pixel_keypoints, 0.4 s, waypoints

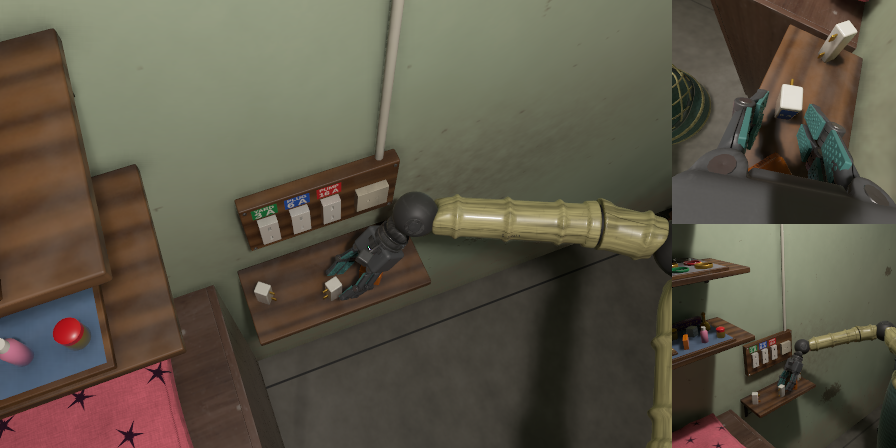R 20 121 1195, -57 60 56, -46 -80 39, 50. Base. Camera 1177, 0 -44 -90

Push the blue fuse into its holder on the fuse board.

R539540510513608509498569509 B499500500
